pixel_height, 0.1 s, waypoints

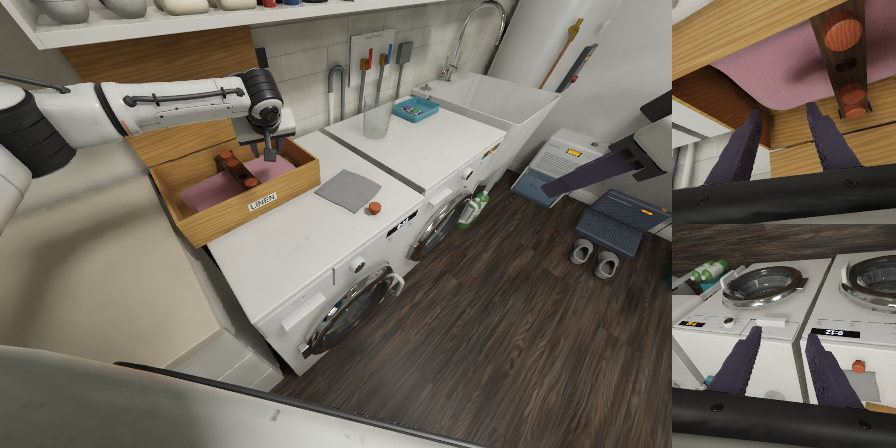R 371 222 284, 9 86 49, -89 29 -34, 52. L -194 345 574, -25 77 59, -92 0 -39, 52. Base. Camera 481, 0 76 65, 100 0 0

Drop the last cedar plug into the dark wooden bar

R570178260501501500500 L298155138499500500500 B500500500
